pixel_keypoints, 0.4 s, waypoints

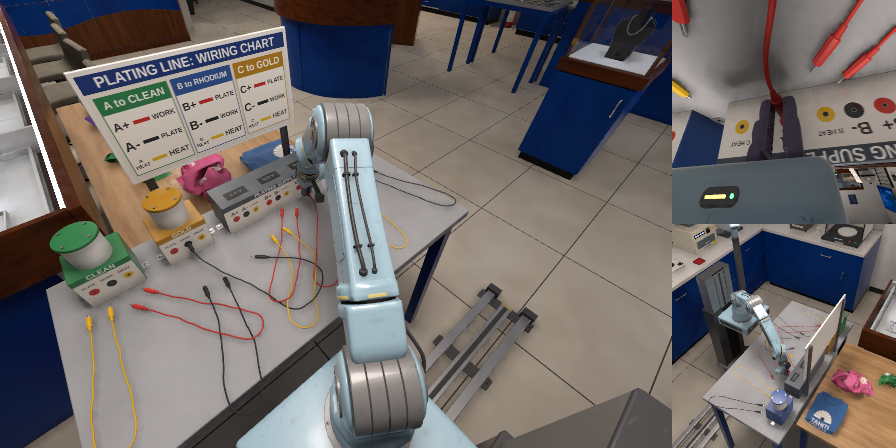R -103 -107 1005, -18 51 84, -77 46 -45, 11. Base. Camera 714, 0 -69 -73

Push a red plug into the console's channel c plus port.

R470413503469447501464451505 B500500500
